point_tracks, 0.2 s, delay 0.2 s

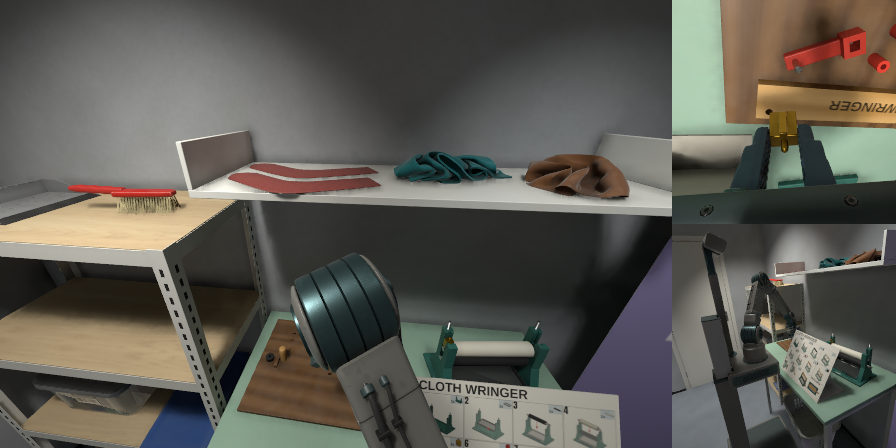R 74 442 684, 30 81 51, -10 -50 86, 23. Base. Camera 808, 0 -91 -42
0: (350.3, 358.9, 0.624)
1: (363.2, 390.2, 0.666)
2: (360.3, 373.8, 0.703)
base: (0.000, 0.000, 0.000)

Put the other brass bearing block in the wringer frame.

0: (393.1, 332.1, 0.608)
1: (391.6, 354.1, 0.682)
2: (388.1, 347.0, 0.697)
